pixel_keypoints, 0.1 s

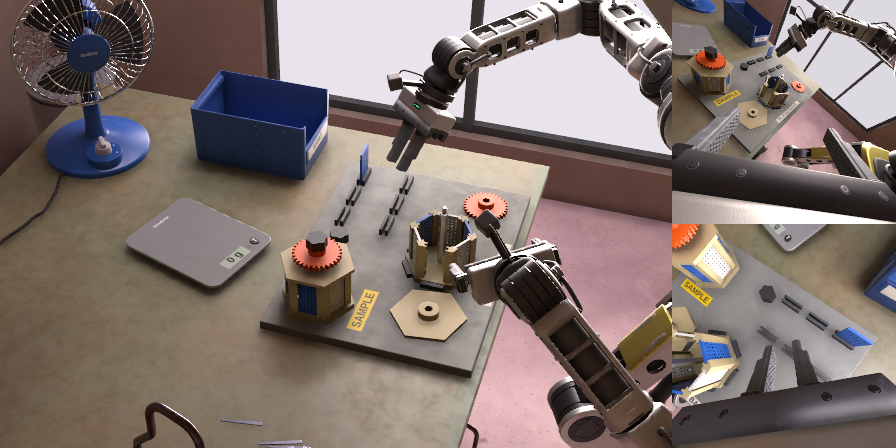R 113 -115 2016, -44 83 34, -50 -54 68, 23. L 224 49 1562, -7 -16 99, 96 -29 2, 110. Base. Camera 2006, -1 -78 -63

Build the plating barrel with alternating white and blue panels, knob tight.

R579302512560399510544383508 B500500500
